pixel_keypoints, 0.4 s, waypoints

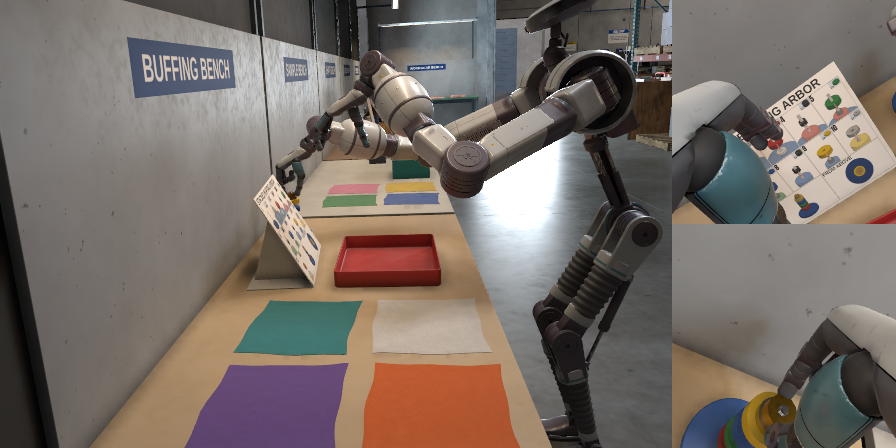R -168 -122 2226, 6 97 24, -97 -1 26, 15, tips 21 34 153, 24 82 155, 9 56 78. L 22 -249 1857, 5 97 24, 99 -3 -10, 119, tips 22 14 152, 30 -130 154, 6 -130 154. Base. Camera 586, -5 -97 -24

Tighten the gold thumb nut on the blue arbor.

R452402500460450499449450500t500499500i500501500m500500500 L504321500 B500500500
